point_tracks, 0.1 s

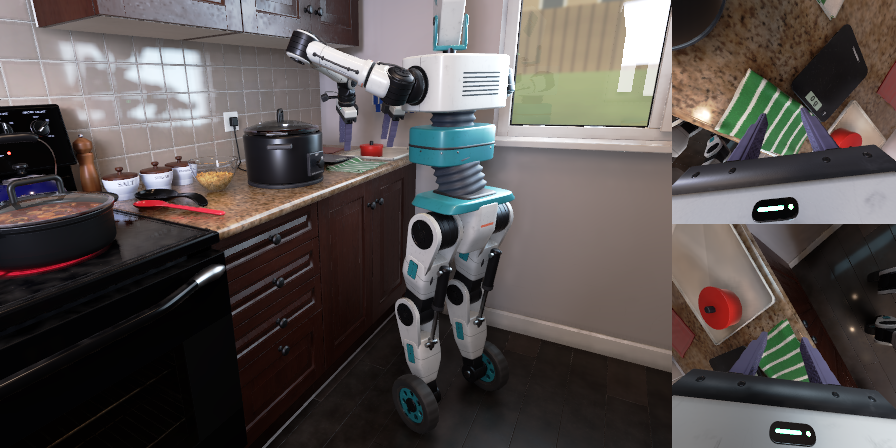R 213 -350 1752, -11 79 60, 26 61 -75, 61. L 36 -328 1708, -2 78 62, -26 -60 75, 62. Base. Camera 1226, -3 -95 -31
0: (391.4, 111.8, 1.679)
1: (382.7, 134.7, 1.782)
2: (389.4, 143.7, 1.721)
10: (345.0, 114.5, 1.634)
11: (341.2, 137.8, 1.739)
12: (346.7, 147.1, 1.678)
base: (0.000, 0.000, 0.000)

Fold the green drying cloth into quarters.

0: (387.8, 111.2, 1.672)
1: (381.3, 135.7, 1.772)
2: (386.3, 143.5, 1.705)
10: (341.1, 113.3, 1.647)
11: (340.2, 138.0, 1.748)
12: (343.7, 145.9, 1.681)
